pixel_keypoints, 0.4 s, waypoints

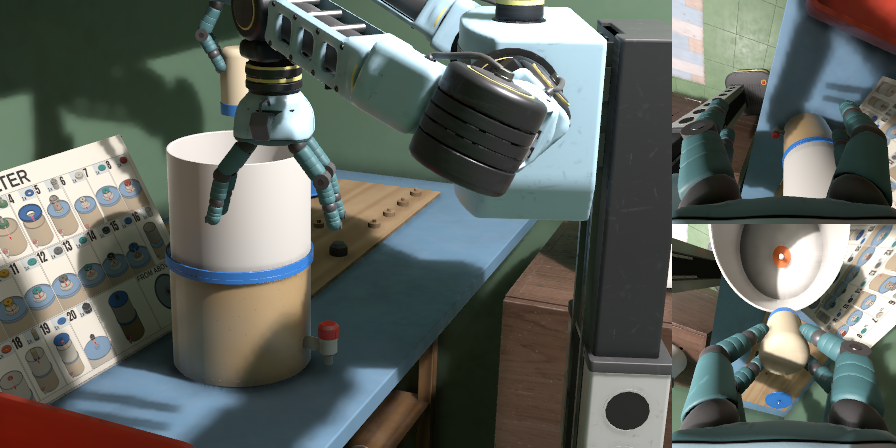R -134 -226 1447, 0 95 32, -100 0 -2, 30, tips 19 -22 130, 19 23 131, -19 25 131, -19 -24 130. L -65 -14 1143, 0 95 32, -99 -4 12, 112, tips 18 66 131, 19 -66 131, -19 -66 131, -19 66 131. Base. Camera 640, 1 -95 -31

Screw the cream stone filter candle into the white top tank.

R399138467413266473390270462t499519493i500469487m500469487r500530487 L438318500i500500500m500500500r500500500 B500500500
